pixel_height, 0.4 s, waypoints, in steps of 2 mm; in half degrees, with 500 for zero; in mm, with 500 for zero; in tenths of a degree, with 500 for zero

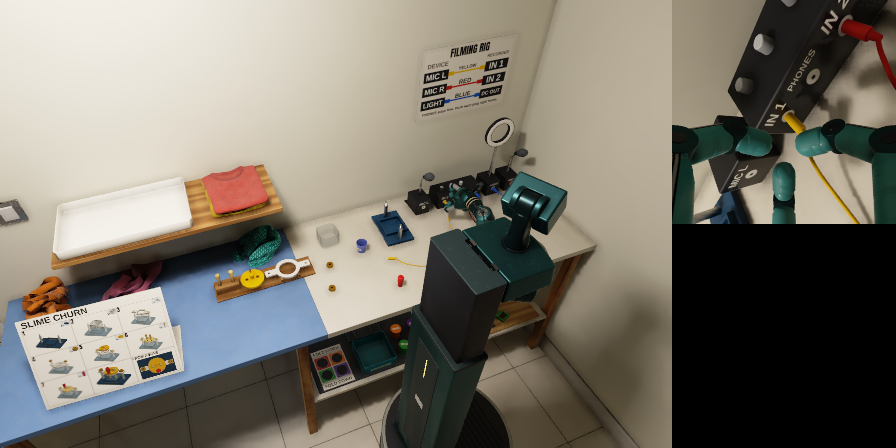R 469 1313 1564, -29 62 73, 20 78 -59, 22, tips 0 -19 137, 17 10 136, -17 10 136. Base. Camera 2196, -2 68 74, 100 2 0

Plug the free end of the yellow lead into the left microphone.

R452196453503508547502t500499500i501501500m499501500 B500500500
